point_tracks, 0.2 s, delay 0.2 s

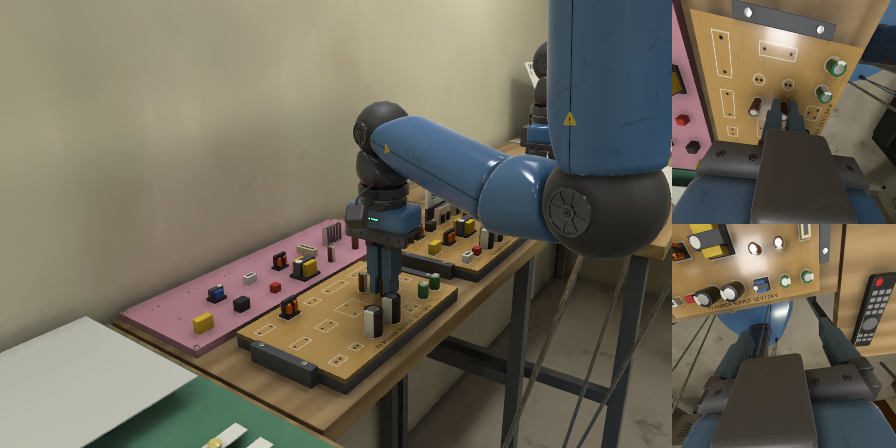R 374 -59 988, 4 94 33, 61 -29 74, 94. L 70 87 797, 4 94 34, 79 18 -59, 11. Camera 382, -4 -94 -34
0: (550.0, 122.7, 0.948)
1: (532.5, 197.8, 0.946)
2: (553.9, 182.5, 1.030)
10: (382.7, 204.5, 0.757)
11: (392.5, 286.2, 0.788)
12: (374.4, 280.9, 0.806)

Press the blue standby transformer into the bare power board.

0: (550.3, 122.8, 0.948)
1: (532.8, 198.0, 0.946)
2: (554.3, 182.6, 1.030)
10: (382.8, 201.0, 0.755)
11: (398.0, 284.6, 0.781)
12: (369.3, 276.4, 0.810)
